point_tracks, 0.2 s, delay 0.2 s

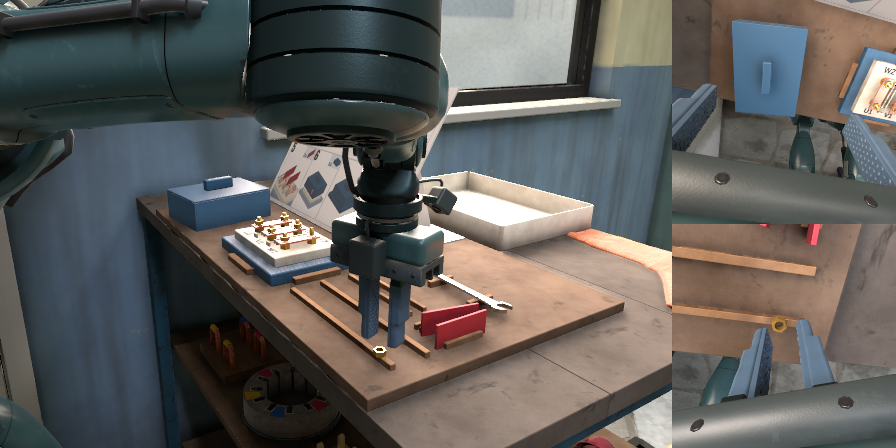R 51 115 618, -1 95 31, 79 19 -58, 23. L -191 -254 1071, 0 95 31, 53 26 -81, 110. Base. Camera 355, 0 -95 -31
0: (385.7, 223.9, 0.582)
1: (365.6, 323.1, 0.631)
2: (398.8, 334.9, 0.606)
10: (230.4, 20.6, 1.034)
11: (247.8, 90.8, 1.019)
12: (221.1, 85.8, 1.124)
base: (0.000, 0.000, 0.000)

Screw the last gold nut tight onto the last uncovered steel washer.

0: (383.0, 231.9, 0.586)
1: (363.3, 329.7, 0.635)
2: (396.1, 341.7, 0.611)
